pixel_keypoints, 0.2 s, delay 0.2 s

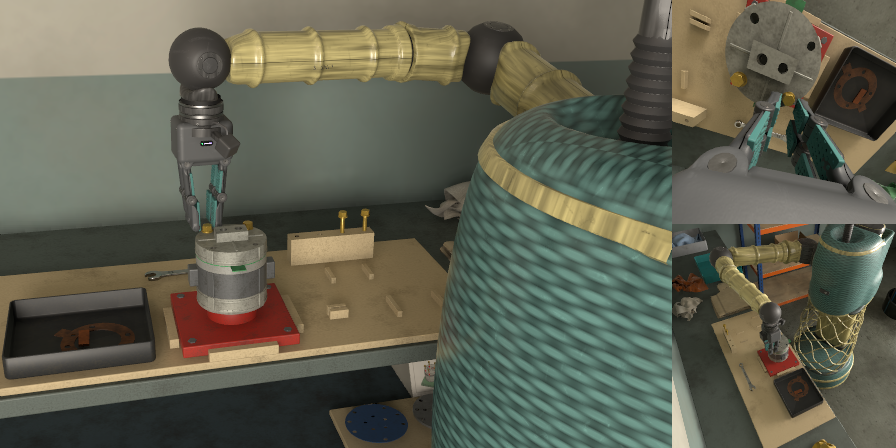R -199 -16 1226, -4 92 38, -93 11 -36, 19. Base. Camera 642, 3 -92 -38

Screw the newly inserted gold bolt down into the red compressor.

R357372490365481499352494482 B500500500
